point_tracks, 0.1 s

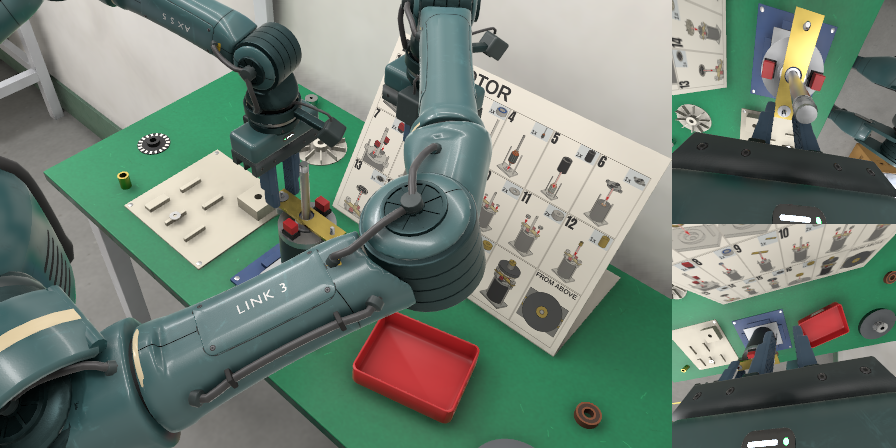R 110 -82 830, -1 69 72, 71 51 -49, 26. L -73 -45 904, 2 70 72, -69 53 -49, 25. Base. Camera 1587, 0 -69 -73
0: (433.5, 75.2, 0.744)
1: (408.7, 148.8, 0.841)
2: (437.1, 165.7, 0.819)
10: (273.4, 118.7, 0.818)
11: (268.9, 198.6, 0.893)
12: (293.3, 181.9, 0.915)
base: (0.000, 0.000, 0.000)

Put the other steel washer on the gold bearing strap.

0: (442.6, 79.1, 0.737)
1: (416.6, 152.8, 0.834)
2: (445.5, 170.0, 0.812)
10: (272.9, 112.9, 0.812)
11: (268.4, 193.8, 0.886)
12: (293.0, 177.0, 0.909)
